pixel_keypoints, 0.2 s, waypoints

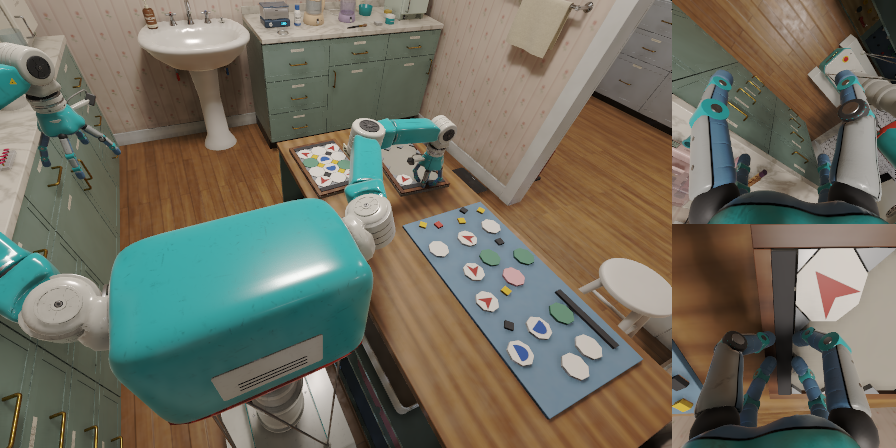R 327 -156 1172, -6 68 73, 44 -64 63, 30, tips 0 -22 123, 22 0 123, 0 22 123, -21 0 123. L -614 -163 772, -6 68 73, 91 -26 32, 126, tips 0 73 123, 73 0 123, 0 -73 123, -73 0 123. Base. Camera 768, 6 -67 -74

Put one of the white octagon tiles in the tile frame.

R596394500585442497589429503t500500500i501500501m500503501r497500501 L218329500 B500500500
